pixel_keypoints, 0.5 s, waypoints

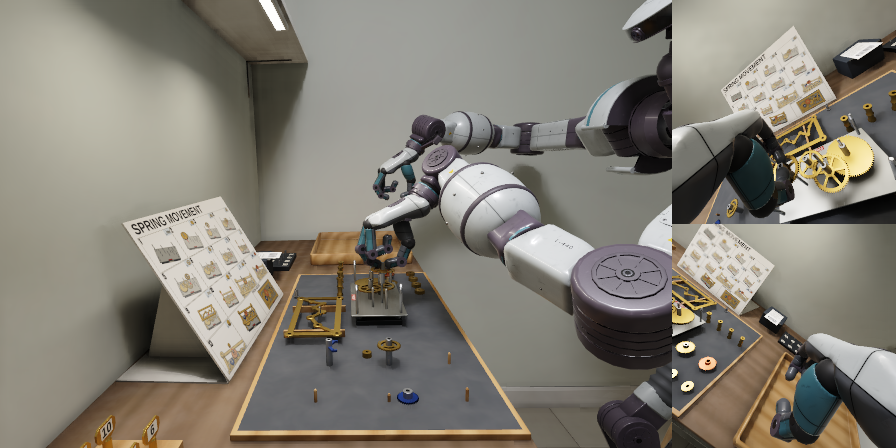R 190 -78 1323, 3 99 17, -100 4 -6, 19, tips 24 31 133, 25 86 135, 9 54 93. L 98 97 881, -9 99 6, 98 8 17, 0, tips 25 -42 133, 27 -68 136, 9 -56 78. Base. Camera 357, -3 -99 -16

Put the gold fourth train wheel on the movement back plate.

R557407500564462500550463500t500500500i500500500m500500500 L551488500550571500538569503t501493498i502508495m500500500 B500500500
